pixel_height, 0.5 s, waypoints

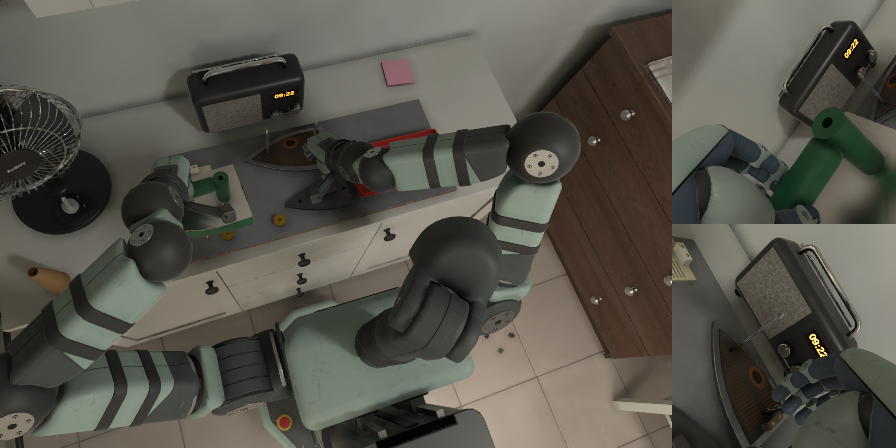R 46 850 419, 1 100 1, -53 0 85, 39, tips 13 14 104, 17 65 105, 3 64 105, -11 65 103. L -176 712 293, 0 100 0, 18 0 -98, 18, tips 14 -25 104, 15 -56 105, 4 -54 105, -11 -52 102. Base. Camera 1016, 9 94 32, 100 -10 0

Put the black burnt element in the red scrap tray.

R328112164494530515501t500500500i500500500m500500500r500500500 L187191305500500500485t501468484i502521492m500509497r500502499
